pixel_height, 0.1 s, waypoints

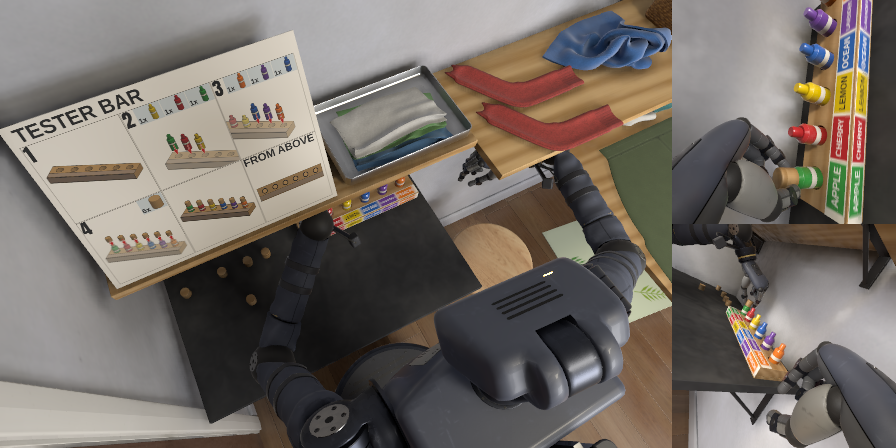R 357 1013 614, -51 85 -10, -86 -50 13, 10, tips 15 29 124, 15 65 125, 6 43 74, -10 40 66, -21 39 60. L -73 1008 509, -39 91 12, -32 -1 -95, 8, tips 15 -31 124, 15 -63 125, 7 -45 63, -10 -43 56, -22 -42 51. Base. Camera 1085, 0 90 43, 100 0 0

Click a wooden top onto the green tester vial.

R466179073t500501500i500499500m500500499r500501500l500500500 L309214071500500500492t502482494i503518494m500500500r500500500l501501501 B501500500
